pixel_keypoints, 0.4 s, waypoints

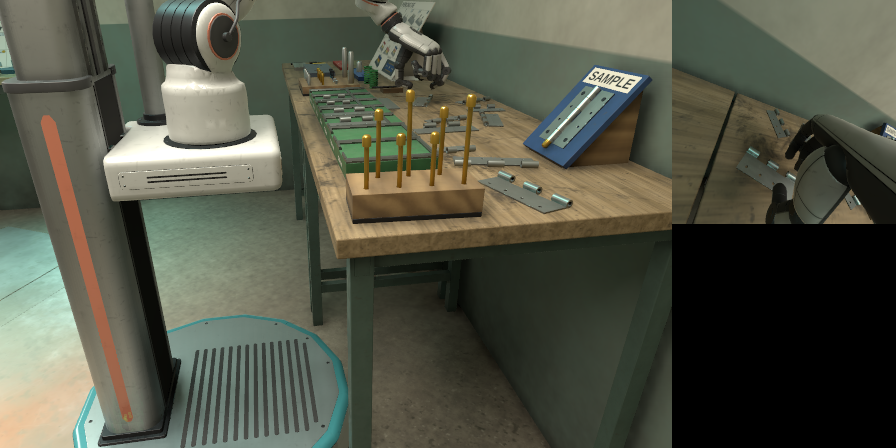R 250 -394 1411, 6 90 44, 96 8 -29, 28, tips 23 32 155, 23 101 157, 9 62 105, -14 57 94, -30 55 85. Base. Camera 1118, -2 -90 -43

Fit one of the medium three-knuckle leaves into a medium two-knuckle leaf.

R586250517579313515593313517t500500500i500499500m500500500r500500500l501500499
